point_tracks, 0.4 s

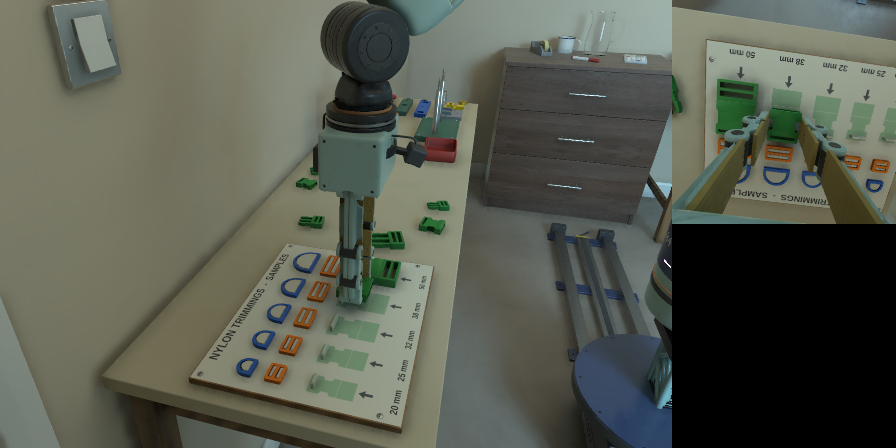R 30 80 749, -1 88 48, -28 46 -84, 46. Camera 484, 1 -88 -48
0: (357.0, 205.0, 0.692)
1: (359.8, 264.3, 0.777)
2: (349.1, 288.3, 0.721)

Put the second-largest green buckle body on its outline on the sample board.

0: (356.8, 214.2, 0.699)
1: (359.1, 272.9, 0.782)
2: (349.4, 295.1, 0.731)
